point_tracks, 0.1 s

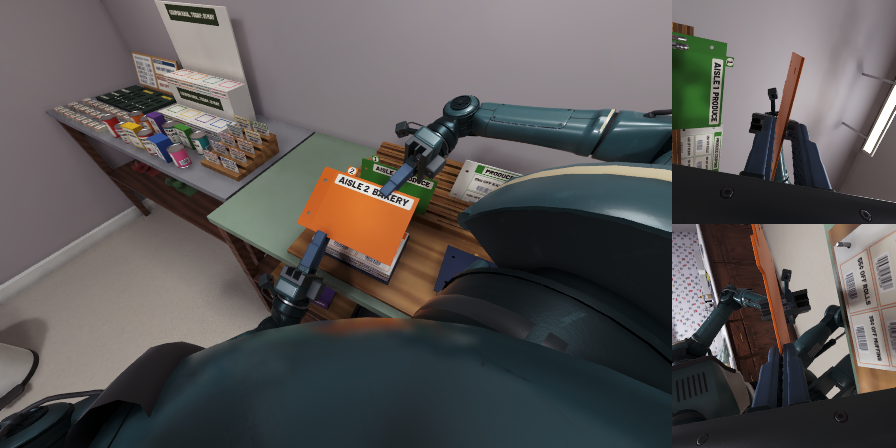R 101 -65 454, -70 71 0, 25 25 94, 2. L -28 30 464, 43 -90 12, -24 -24 -94, 18. Base. Head -35 49. Camera 514, 0 -66 -75
0: (428.6, 147.5, 0.454)
1: (385.8, 188.3, 0.444)
2: (386.2, 192.5, 0.464)
10: (294.7, 292.8, 0.449)
11: (318.4, 235.8, 0.446)
12: (323.9, 239.3, 0.482)
base: (0.000, 0.000, 0.000)
head: (-0.619, 0.852)

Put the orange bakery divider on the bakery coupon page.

0: (428.5, 147.5, 0.454)
1: (385.7, 188.4, 0.445)
2: (386.1, 192.3, 0.463)
10: (296.1, 289.2, 0.450)
11: (319.7, 232.3, 0.448)
12: (325.1, 236.0, 0.483)
